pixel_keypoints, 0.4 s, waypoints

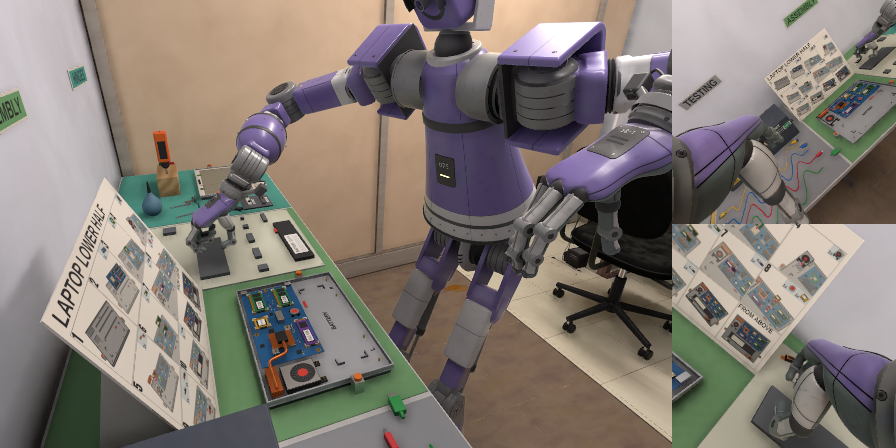R -288 65 949, -2 91 41, -88 17 -44, 19, tips 17 23 107, 17 70 108, 6 43 74, -10 40 66. L 247 28 435, 1 90 43, 98 -9 17, 96, tips 15 12 123, 21 -106 124, 4 -106 125, -13 -107 122. Base. Camera 528, -1 -90 -43

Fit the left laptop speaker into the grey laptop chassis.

R331481536346545534333550537t500500500i500500500m500500500r500500500 L755373500
